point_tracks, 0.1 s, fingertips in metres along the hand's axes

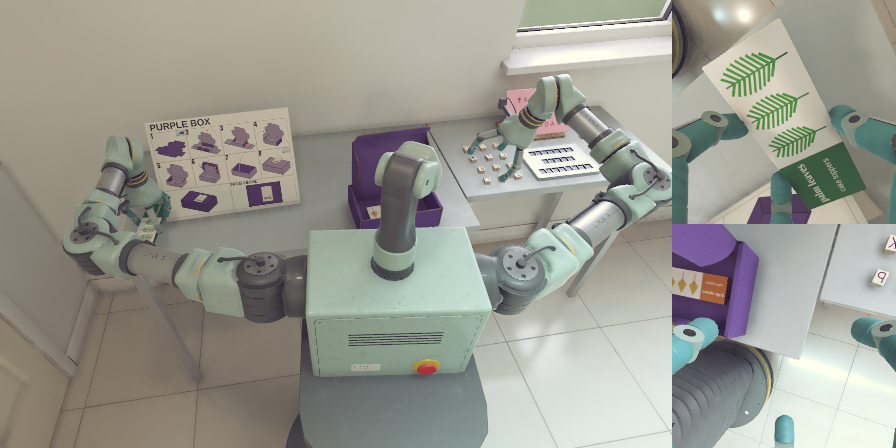R 430 -182 1148, -28 48 83, 94 29 15, 110, tips 0 -63 146, 55 32 147, -55 32 147. L -510 -7 1175, 0 69 72, -100 2 -2, 64, tips 0 46 146, 30 -20 146, -31 -21 146. Base. Camera 1724, -2 -70 -72
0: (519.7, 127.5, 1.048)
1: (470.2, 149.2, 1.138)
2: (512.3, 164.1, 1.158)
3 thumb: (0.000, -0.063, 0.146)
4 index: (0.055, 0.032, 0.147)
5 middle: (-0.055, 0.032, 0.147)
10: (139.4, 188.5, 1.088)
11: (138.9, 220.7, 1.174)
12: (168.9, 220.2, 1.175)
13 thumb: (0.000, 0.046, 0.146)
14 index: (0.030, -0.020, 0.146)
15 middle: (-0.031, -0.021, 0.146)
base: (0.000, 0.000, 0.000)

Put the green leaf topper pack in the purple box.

0: (519.6, 127.4, 1.048)
1: (470.2, 149.2, 1.138)
2: (512.2, 164.1, 1.158)
4 index: (0.055, 0.032, 0.146)
5 middle: (-0.054, 0.032, 0.147)
10: (163.0, 183.5, 1.072)
11: (164.3, 214.7, 1.163)
12: (187.3, 217.4, 1.156)
13 thumb: (0.000, 0.033, 0.144)
14 index: (0.023, -0.013, 0.144)
15 middle: (-0.024, -0.013, 0.144)
